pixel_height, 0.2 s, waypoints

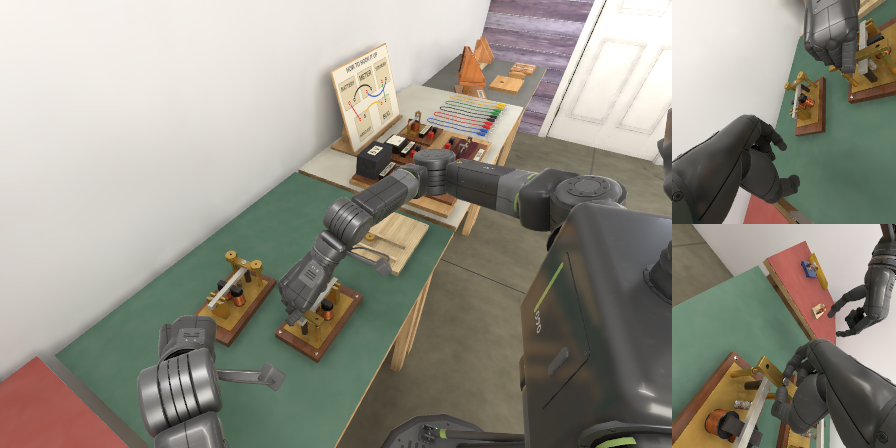R -72 613 421, -27 95 16, -53 0 -85, 6, tips 18 32 107, 18 61 108, 7 45 63, -10 43 56, -22 42 51. L -225 550 283, -32 94 9, 15 14 -98, 25, tips 15 -19 124, 15 -74 125, 6 -44 75, -10 -40 66, -21 -39 60. Base. Camera 713, 0 66 75, 100 0 0

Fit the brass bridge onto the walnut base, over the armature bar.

R299310100500499500494t500510495i502490495m500500500r500500500l500500500 L197359162500500500501t500500500i500500500m500500499r500500500l500500500 B500500500
